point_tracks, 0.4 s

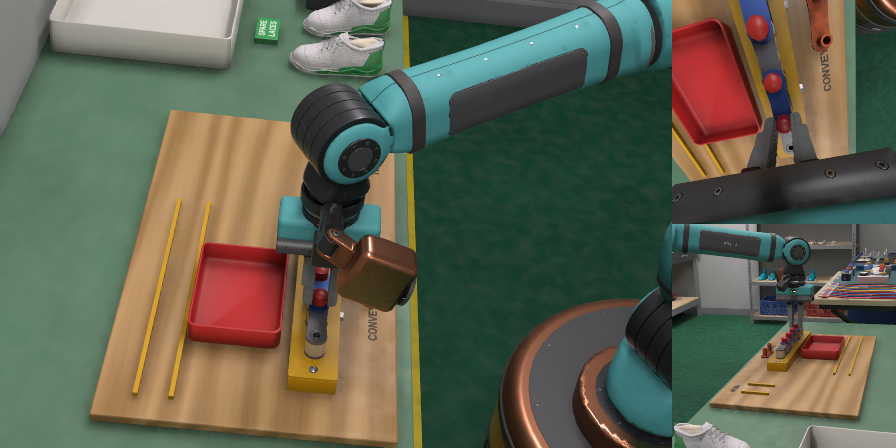R -18 79 1297, -10 77 63, 99 10 4, 17. Camera 972, 10 -77 -63
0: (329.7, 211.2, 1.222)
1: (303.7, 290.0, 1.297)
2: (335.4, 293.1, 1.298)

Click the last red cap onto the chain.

0: (328.2, 222.5, 1.232)
1: (309.8, 300.7, 1.308)
2: (326.8, 302.3, 1.308)
